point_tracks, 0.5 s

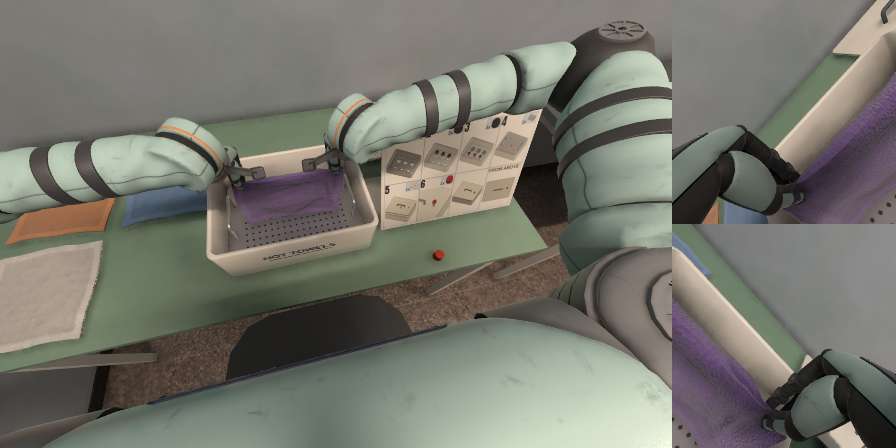R -5 -129 528, -2 47 88, -23 -86 45, 2, tips 13 27 105, 18 42 105, 2 41 105. L -204 -90 502, -2 47 88, 24 86 -45, 1, tips 13 -29 105, 18 -43 106, 5 -43 105. Base. Camera 1402, 2 -46 -89
0: (333.3, 119.0, 0.422)
1: (333.8, 168.8, 0.523)
2: (331.5, 161.4, 0.533)
3: (0.013, 0.027, 0.105)
4: (0.018, 0.042, 0.105)
5: (0.002, 0.041, 0.105)
10: (214.5, 136.0, 0.396)
11: (239.1, 184.7, 0.497)
12: (238.6, 176.8, 0.507)
13: (0.013, -0.029, 0.105)
14: (0.018, -0.043, 0.106)
15: (0.005, -0.043, 0.105)
base: (0.000, 0.000, 0.000)

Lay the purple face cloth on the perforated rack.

0: (335.0, 135.6, 0.438)
1: (335.5, 182.3, 0.536)
2: (333.5, 175.8, 0.546)
3: (0.016, 0.057, 0.092)
4: (0.015, 0.021, 0.095)
5: (0.004, 0.033, 0.100)
10: (221.0, 153.7, 0.413)
11: (243.4, 198.9, 0.511)
12: (243.0, 191.7, 0.521)
13: (0.016, -0.059, 0.091)
14: (0.015, -0.024, 0.096)
15: (0.004, -0.034, 0.100)
